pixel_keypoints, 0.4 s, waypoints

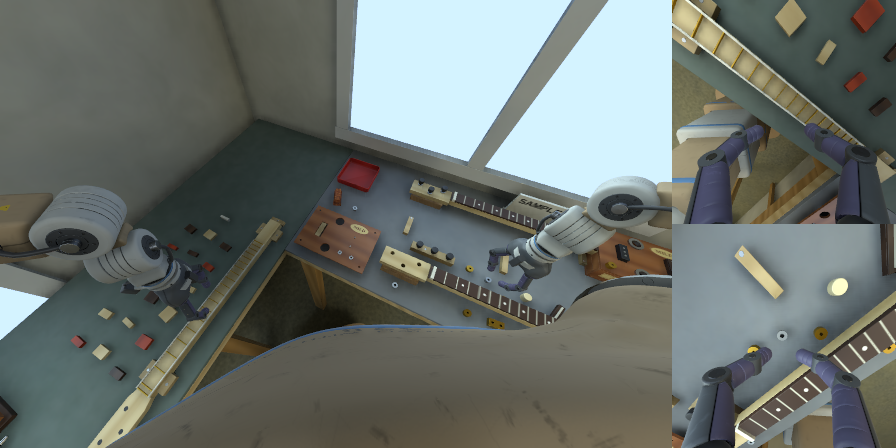R 434 138 601, 0 54 84, 29 81 -52, 27, tips 0 -22 146, 0 22 147. L -313 174 534, 0 54 84, -25 -82 52, 47, tips 0 32 146, 0 -32 146. Base. Head -14 57. Camera 646, 0 -54 -84

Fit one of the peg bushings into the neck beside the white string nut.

R692551515655568509664588517t500500500i500500500 L338583500370589497368626504t500500500i500499500 B500500500 E500500
